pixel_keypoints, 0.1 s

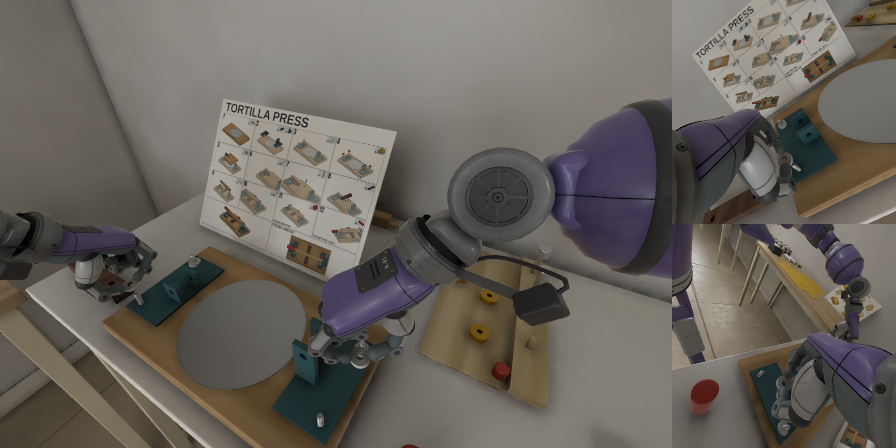R 25 148 335, 1 80 59, -100 7 -7, 7, tips 18 31 107, 18 62 108, 6 44 65, -10 42 58. L -332 101 493, 0 81 59, -47 52 -71, 7, tips 18 -30 107, 18 -61 108, 6 -44 64, -10 -42 58. Base. Camera 445, 0 -81 -59

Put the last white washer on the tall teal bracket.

R483647498496742502478753490t500502498i501496498m500500501r500499501 L261503500289598505301585495t500498498i501504498m500500500r500501501 B500500500
